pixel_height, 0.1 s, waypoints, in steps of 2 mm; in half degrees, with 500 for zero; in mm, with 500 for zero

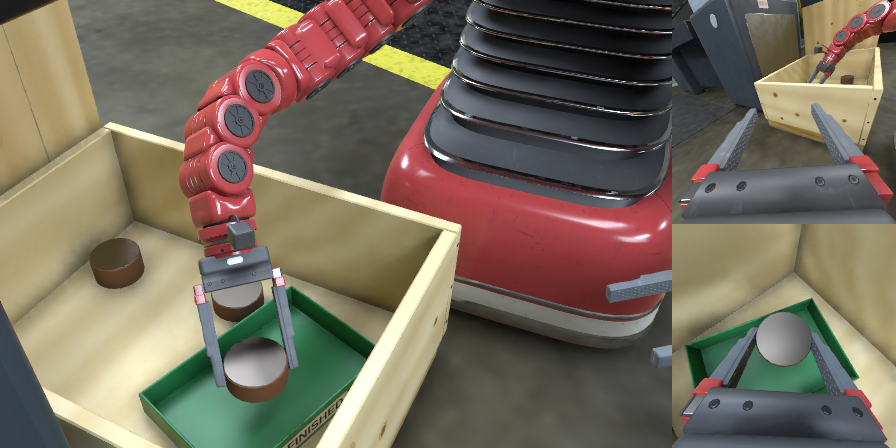R -99 620 487, 20 73 -65, -95 0 -31, 74. L 293 481 430, -98 13 -13, -12 9 99, 80. Camera 791, -1 64 77, 100 1 0

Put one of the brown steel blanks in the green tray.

R275388068499499500489 L641321156500500500500
